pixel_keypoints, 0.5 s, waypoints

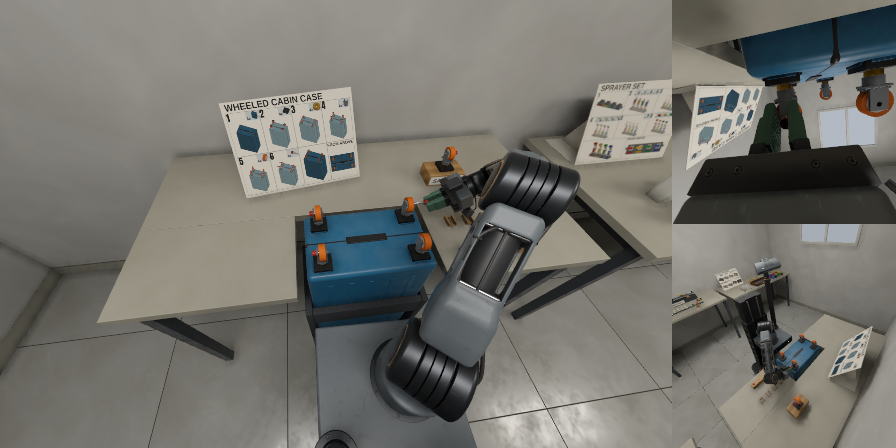R 281 -62 715, -86 39 33, 13 79 -60, 13. Base. Head -5 52. Camera 609, 0 -62 -79

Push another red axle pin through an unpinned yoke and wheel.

R631441498588465495590472505 B500500500 E495500
